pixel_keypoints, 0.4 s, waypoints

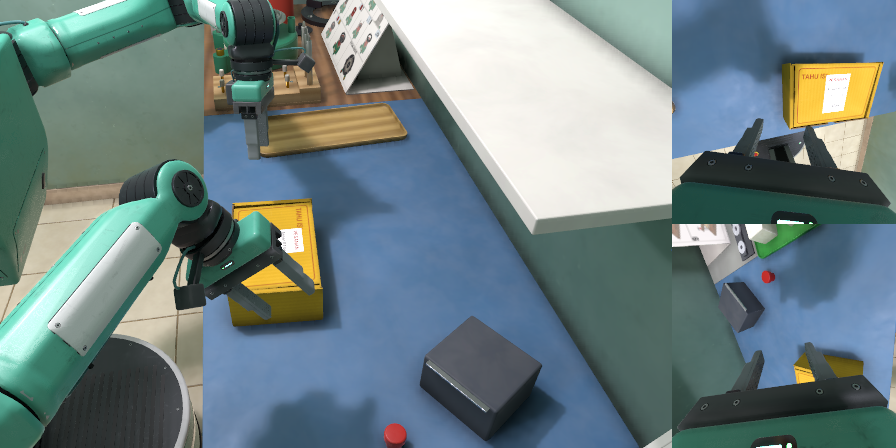R -67 94 715, 57 58 58, -82 50 30, 60. L -138 -139 984, 1 89 46, -10 46 -88, 60. Base. Camera 706, 1 -76 -65

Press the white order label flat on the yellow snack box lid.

done
